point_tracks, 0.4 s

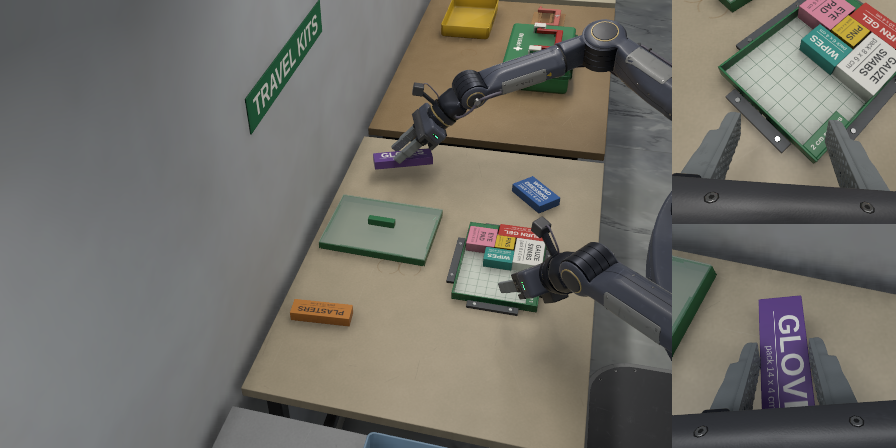R 149 -171 1852, -68 59 43, -6 -63 77, 38. L 344 104 1445, -24 15 96, 91 -30 28, 65. Base. Camera 1117, -6 -77 -63
0: (435.2, 118.3, 1.801)
1: (399.3, 157.9, 1.830)
2: (396.4, 144.2, 1.875)
10: (554.3, 273.9, 1.330)
11: (540.3, 272.1, 1.457)
12: (501.3, 286.9, 1.433)
base: (0.000, 0.000, 0.000)

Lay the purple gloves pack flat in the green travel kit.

0: (451.0, 133.4, 1.737)
1: (421.5, 180.7, 1.746)
2: (410.1, 167.8, 1.786)
